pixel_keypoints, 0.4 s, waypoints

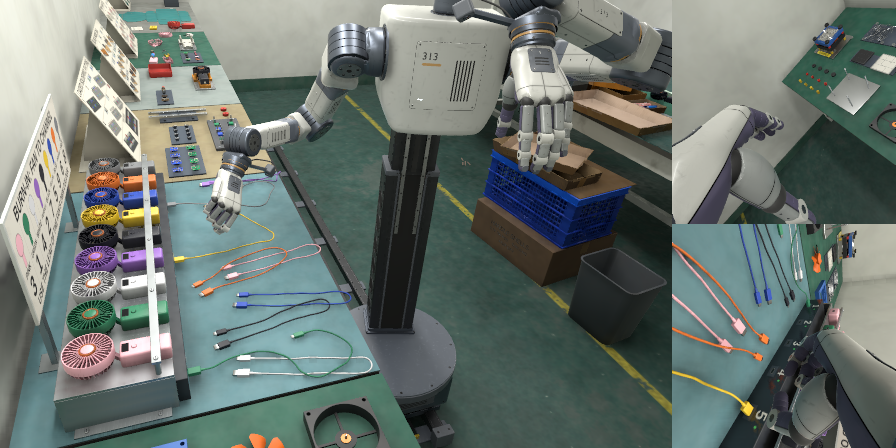R -301 7 1227, -63 73 27, 37 59 -72, 10, tips 18 29 106, 18 65 108, 6 44 74, -10 40 66, -21 39 59. L 262 -115 747, -5 84 54, -4 -54 84, 96, tips 15 12 123, 21 -106 124, 4 -106 125, -13 -107 122, -28 -104 102. Base. Camera 791, 5 -84 -54

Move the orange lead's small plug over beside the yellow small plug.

R392465474371527474377537476t500500500i500500500m500500500r500500499l500500500 L697260500 B500500500
